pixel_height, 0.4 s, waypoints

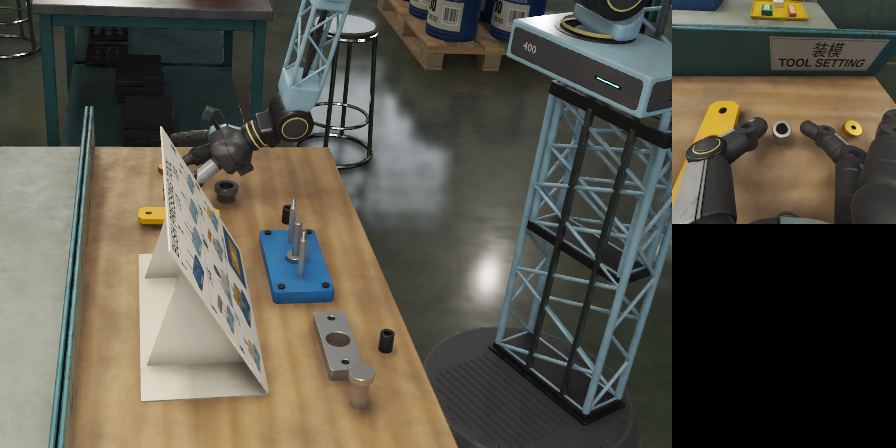R -256 876 1709, -83 55 -7, -9 -1 100, 44, tips 0 -35 176, 30 124 157, 0 33 178, -30 125 157. Camera 928, 4 49 87, 100 -9 0

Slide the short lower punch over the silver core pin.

R173183038500500500501t500500500i500499501m500500500r500500500
